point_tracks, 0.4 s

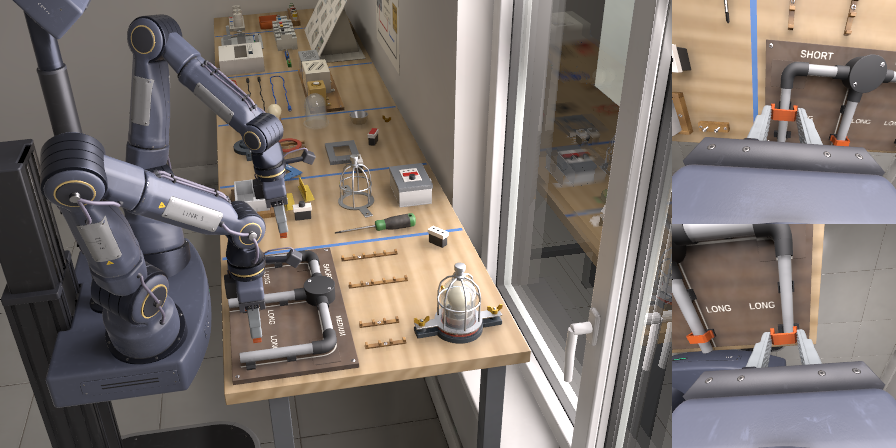R -154 191 1485, 5 85 52, 16 51 -85, 36. L -122 -4 1757, 15 84 52, 13 51 -85, 36. Base. Camera 1023, -6 -85 -52
0: (247.1, 271.6, 1.422)
1: (253.2, 314.1, 1.509)
2: (255.2, 332.4, 1.461)
10: (270.9, 174.7, 1.695)
11: (282.0, 227.5, 1.733)
12: (280.2, 214.9, 1.781)
base: (0.000, 0.000, 0.000)

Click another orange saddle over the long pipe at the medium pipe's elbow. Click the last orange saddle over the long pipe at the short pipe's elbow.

0: (240.0, 290.3, 1.429)
1: (246.6, 333.1, 1.512)
2: (247.8, 348.6, 1.472)
10: (234.2, 189.6, 1.696)
11: (245.8, 237.7, 1.750)
12: (245.4, 233.2, 1.767)
